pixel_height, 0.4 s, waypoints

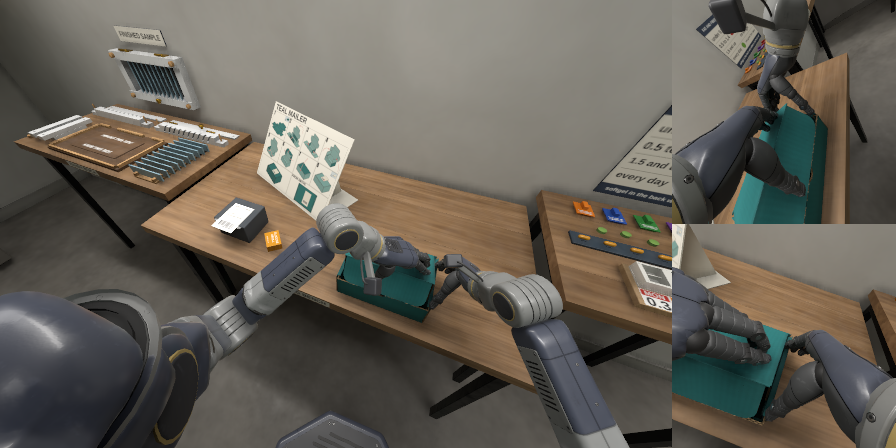R 244 538 322, -37 92 15, 41 2 91, 96, tips 10 -10 123, 20 103 125, 4 106 125, -13 107 122, -28 105 102. L 144 505 313, 12 99 5, -97 12 -20, 96, tips 14 11 123, 18 -118 118, 1 -117 121, -12 -107 121, -28 -105 102. Base. Head 20 46. Camera 629, 0 72 70, 100 0 0

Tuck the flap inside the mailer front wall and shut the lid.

R436282092500499500500t503499500i503496501m500500500r500500500l500500500 L397278121500500502489t502500501i505537512m505523506r500503500l500502501 B499500500 E499500
